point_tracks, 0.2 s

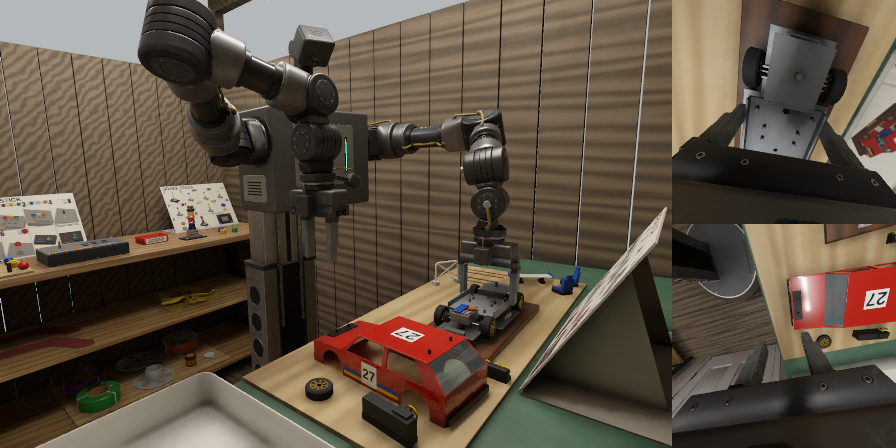R -30 55 749, 3 99 15, 75 8 -66, 47. L 341 158 878, 3 99 16, 75 9 -66, 99. Base. Camera 1215, -3 -99 -16
0: (317.1, 189.1, 0.731)
1: (307.3, 249.3, 0.771)
2: (332.7, 253.7, 0.727)
10: (487.9, 240.9, 0.858)
11: (513.8, 298.7, 0.839)
12: (460.7, 287.9, 0.917)
base: (0.000, 0.000, 0.000)

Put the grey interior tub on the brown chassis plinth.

0: (317.1, 189.1, 0.731)
1: (307.2, 249.3, 0.772)
2: (332.6, 253.7, 0.727)
10: (487.7, 242.5, 0.859)
11: (511.3, 299.7, 0.843)
12: (462.6, 289.8, 0.914)
